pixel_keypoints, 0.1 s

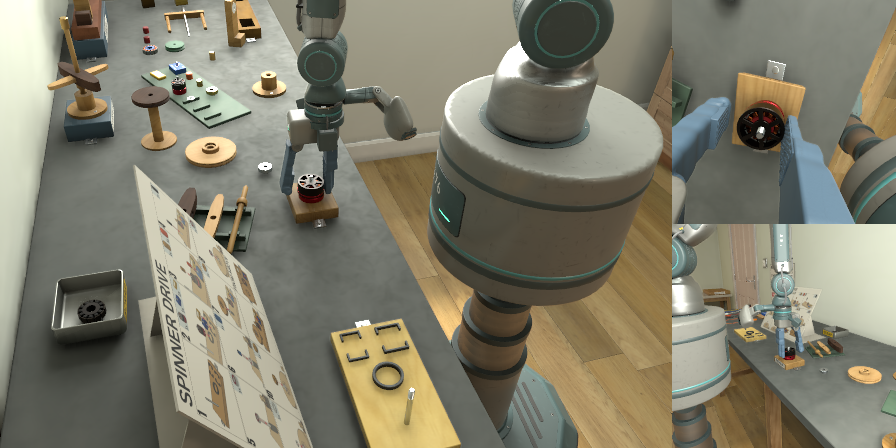R -22 -73 1123, -1 77 64, 98 -12 15, 60. Base. Camera 704, 2 -77 -64

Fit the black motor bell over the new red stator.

R488349497467439497509432497 B500500500
